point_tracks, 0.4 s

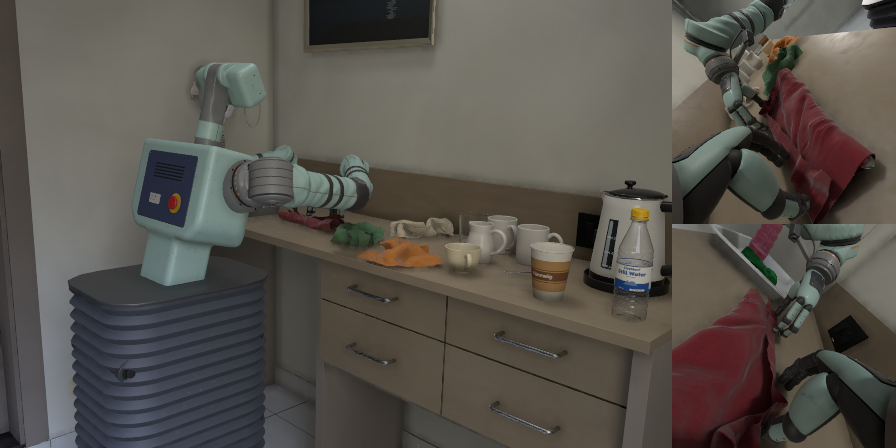R 4 -19 2099, -3 97 22, -37 -22 90, 47, tips 12 9 104, 18 69 106, 4 69 106. L -115 -42 2193, -2 98 20, -78 -14 60, 46, tips 13 -10 104, 17 -68 105, 3 -69 105. Base. Camera 1259, 2 -98 -20
0: (337.2, 181.0, 2.073)
1: (339.9, 219.3, 2.069)
2: (332.3, 215.0, 2.130)
3: (0.012, 0.009, 0.104)
4: (0.018, 0.069, 0.106)
5: (0.004, 0.069, 0.106)
10: (301.9, 176.0, 2.169)
11: (294.3, 209.6, 2.213)
12: (308.8, 212.0, 2.173)
13: (0.013, -0.010, 0.104)
14: (0.017, -0.068, 0.105)
15: (0.003, -0.069, 0.105)
base: (0.000, 0.000, 0.000)

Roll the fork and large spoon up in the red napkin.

0: (337.6, 179.7, 2.072)
1: (341.2, 218.5, 2.061)
2: (331.9, 213.3, 2.136)
3: (0.013, -0.001, 0.105)
4: (0.018, 0.080, 0.106)
5: (0.004, 0.080, 0.106)
10: (302.1, 174.8, 2.169)
11: (292.6, 208.1, 2.217)
12: (311.0, 211.1, 2.168)
13: (0.013, 0.001, 0.104)
14: (0.017, -0.079, 0.105)
15: (0.003, -0.080, 0.105)
